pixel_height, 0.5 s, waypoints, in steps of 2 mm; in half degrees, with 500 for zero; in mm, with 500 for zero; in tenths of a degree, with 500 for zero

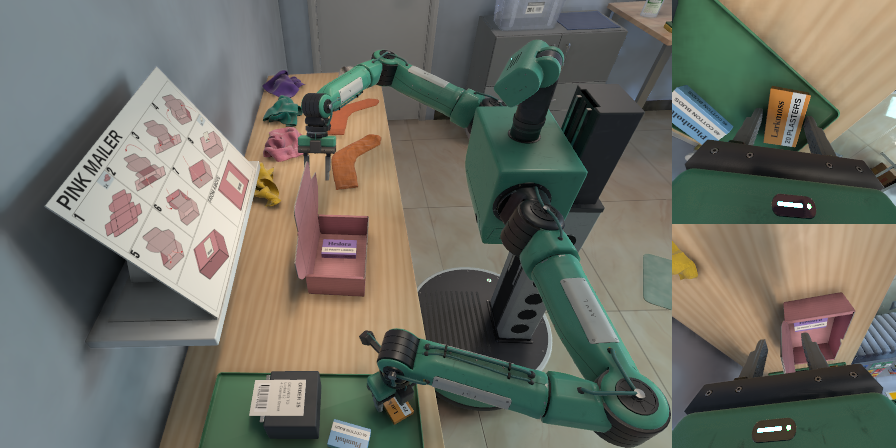R -95 745 983, -6 91 -42, 100 2 -10, 50. L 82 911 367, -1 100 1, 89 0 46, 62. Base. Camera 1734, -3 70 72, 100 5 0

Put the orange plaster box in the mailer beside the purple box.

R316175494 L392397410500500500496
